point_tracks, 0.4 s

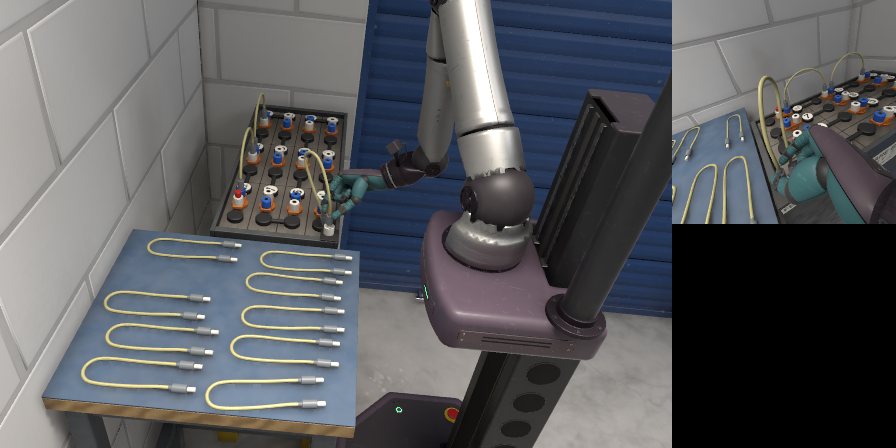R -9 -28 1213, -59 81 -4, -70 -48 52, 8, tips 18 32 124, 16 63 126, 6 45 63, -10 43 56, -22 42 51. Base. Camera 792, 9 -79 -61
0: (363.0, 165.4, 1.217)
1: (335.2, 213.0, 1.205)
2: (326.3, 207.0, 1.220)
3: (0.018, 0.032, 0.124)
4: (0.016, 0.063, 0.126)
5: (0.006, 0.045, 0.063)
6: (-0.010, 0.043, 0.056)
7: (-0.022, 0.042, 0.051)
base: (0.000, 0.000, 0.000)

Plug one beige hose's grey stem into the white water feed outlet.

0: (362.8, 163.6, 1.215)
1: (335.0, 211.3, 1.203)
2: (326.0, 205.3, 1.217)
3: (0.016, 0.031, 0.124)
5: (0.006, 0.044, 0.070)
6: (-0.010, 0.040, 0.063)
7: (-0.021, 0.039, 0.058)
